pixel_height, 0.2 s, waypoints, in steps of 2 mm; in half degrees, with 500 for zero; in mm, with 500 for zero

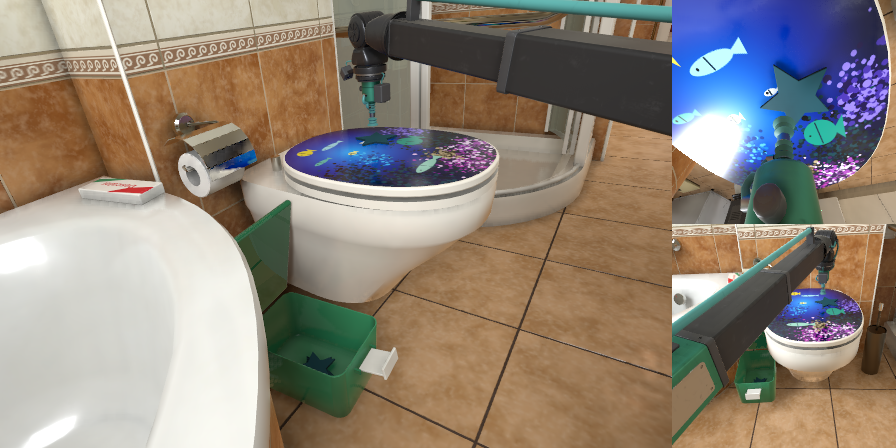R 61 241 906, 0 100 0, 69 0 72, 40. Camera 735, -4 47 88, 100 9 0

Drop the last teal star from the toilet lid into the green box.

R376129239500500500500
